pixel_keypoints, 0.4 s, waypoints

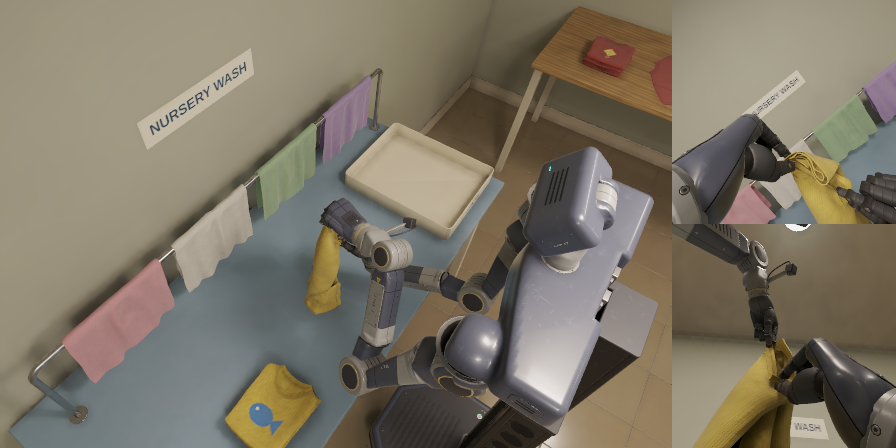R 11 39 1328, -89 -28 -35, 45 -54 -71, 0, tips 15 40 125, 17 51 125, 6 45 63, -10 43 56, -22 42 51. L -8 -14 1212, -40 13 91, 49 86 9, 0, tips 14 -35 126, 17 -50 125, 6 -45 65, -10 -42 58, -21 -41 53. Base. Camera 2218, 3 -61 -79

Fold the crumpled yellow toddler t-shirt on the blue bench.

R541537501501523501505517501t507544472i510457469m500499501r500500500l501499500 L515473484499494486494483487t501487497i501507498m500501502r500500500l500500501 B500500500
